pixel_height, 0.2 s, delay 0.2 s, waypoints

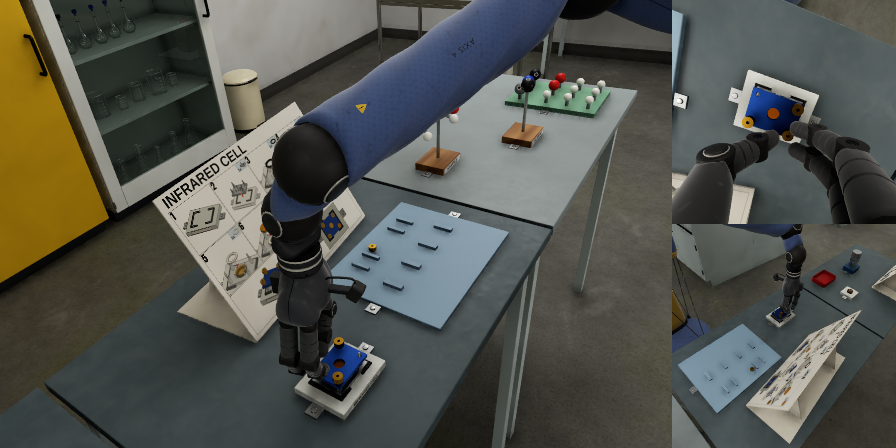R -92 623 555, 0 100 0, -34 0 -94, 12, tips 0 -18 177, 15 17 178, -15 17 178. Camera 684, -6 57 82, 100 10 0

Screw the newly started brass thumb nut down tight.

R313354061501394500500t500500500i500500500m500499500
